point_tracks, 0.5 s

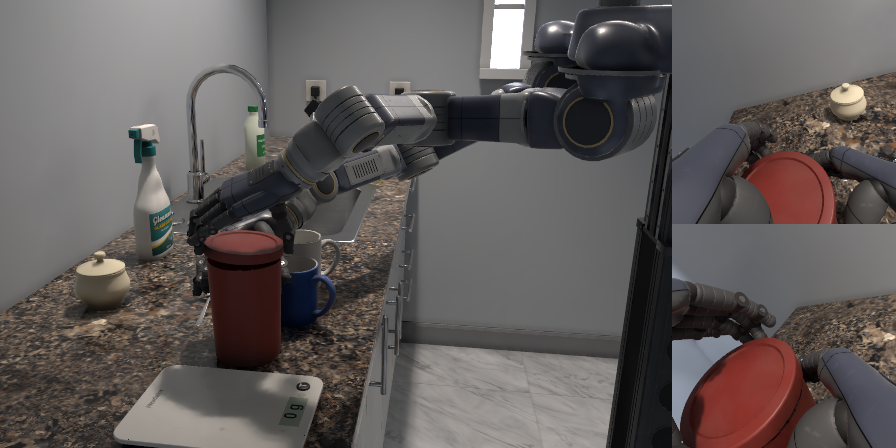R -133 79 941, 9 71 -69, -99 3 -10, 96, tips 18 -12 123, 21 100 125, 4 98 125, -13 115 117, -28 113 96. L -130 22 920, -17 80 57, 98 7 19, 96, tips 0 15 118, 21 -118 117, 3 -107 121, -14 -106 119, -28 -116 94. Camera 466, 0 -95 -30
0: (242.9, 218.7, 1.024)
1: (283.0, 276.3, 0.946)
2: (201.6, 279.6, 0.935)
3: (0.018, -0.012, 0.123)
4: (0.021, 0.100, 0.125)
5: (0.004, 0.098, 0.125)
6: (-0.013, 0.115, 0.117)
7: (-0.028, 0.113, 0.096)
10: (250.3, 165.9, 0.851)
11: (283.4, 241.5, 0.931)
12: (200.3, 236.3, 0.908)
13: (0.000, 0.015, 0.118)
14: (0.021, -0.118, 0.117)
15: (0.003, -0.107, 0.121)
16: (-0.014, -0.106, 0.119)
17: (-0.028, -0.116, 0.094)

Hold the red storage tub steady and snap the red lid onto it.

0: (242.8, 219.1, 1.024)
1: (277.9, 276.8, 0.946)
2: (206.6, 279.8, 0.935)
3: (0.017, -0.008, 0.124)
4: (0.020, 0.098, 0.126)
5: (0.003, 0.096, 0.125)
7: (-0.029, 0.112, 0.096)
10: (253.0, 171.9, 0.853)
11: (284.4, 246.9, 0.933)
12: (201.6, 240.6, 0.910)
13: (0.000, 0.014, 0.118)
14: (0.021, -0.118, 0.116)
15: (0.003, -0.103, 0.122)
16: (-0.014, -0.107, 0.119)
17: (-0.028, -0.117, 0.093)
